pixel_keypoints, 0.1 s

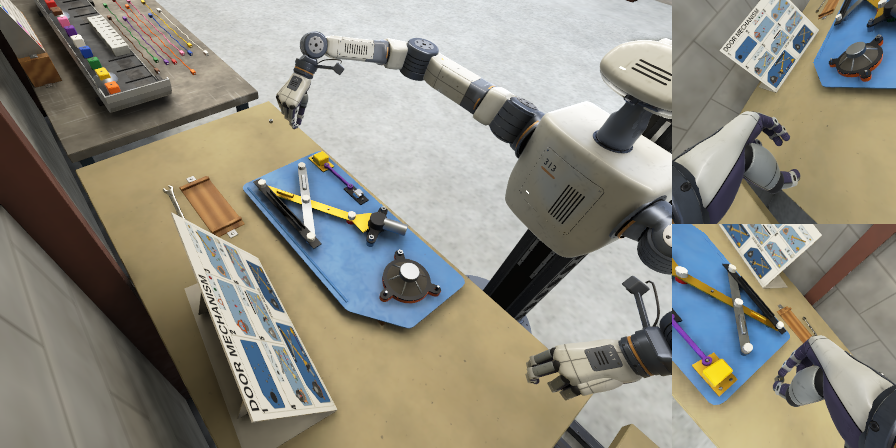R -121 -308 1128, -6 63 77, -56 62 -55, 1, tips 15 35 124, 16 58 125, 7 45 63, -11 43 56, -22 42 51. L 389 270 668, -6 63 77, 100 2 6, 47, tips 15 -16 124, 24 -78 125, 6 -78 125, -10 -41 66, -21 -39 60. Base. Camera 826, 6 -63 -77

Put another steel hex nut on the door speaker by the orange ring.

R460297497462349495459352500t501512496i502489496m500500500r500500500l500500500 L752685500729721500696721500t500500500i500500500m500500500r500500500l500500500 B500500500
